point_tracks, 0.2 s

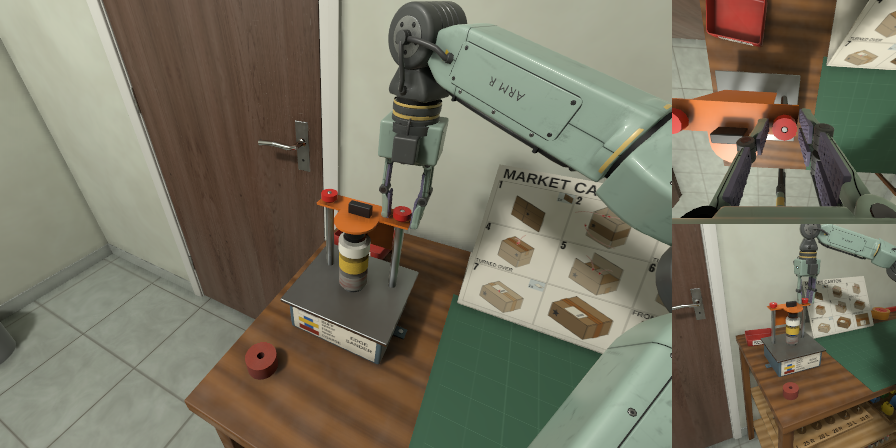R 108 -24 524, 0 82 58, 91 24 -34, 38. Base. Head 22 35. Camera 544, 0 -82 -58
0: (411.4, 136.8, 0.454)
1: (384.2, 204.3, 0.534)
2: (419.0, 212.3, 0.514)
base: (0.000, 0.000, 0.000)
head: (0.379, 0.618)

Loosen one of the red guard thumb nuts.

0: (411.4, 136.6, 0.455)
1: (388.4, 200.5, 0.543)
2: (414.8, 215.8, 0.506)
head: (0.377, 0.618)
